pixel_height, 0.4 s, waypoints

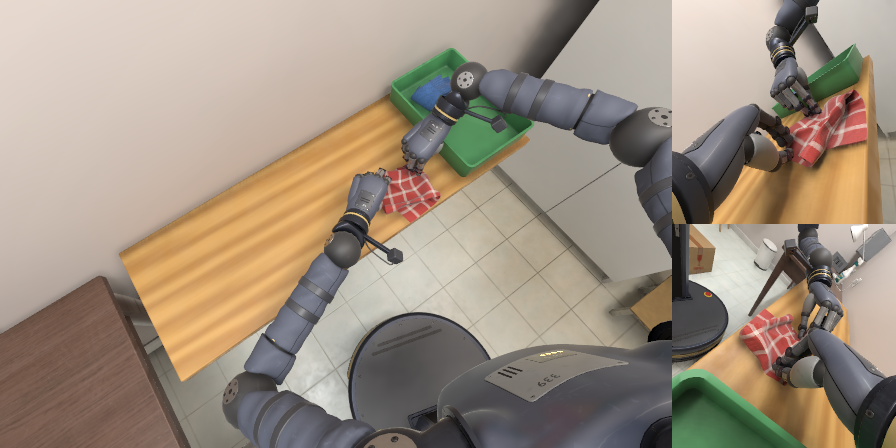R 193 734 413, -6 100 -6, -70 -8 -71, 0, tips 16 45 124, 25 49 125, 6 45 125, -10 43 56, -22 42 51. L 100 730 360, 24 79 57, -31 62 -72, 7, tips 14 -36 124, 24 -57 125, 6 -57 125, -10 -40 66, -21 -39 59. Base. Camera 751, -1 94 34, 100 1 0

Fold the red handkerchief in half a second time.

R417165027t499495500i500507501m501512502r500499502l501499501 L379186018500500500493t501491498i499504499m500504499r500500497l501500497 B500500500
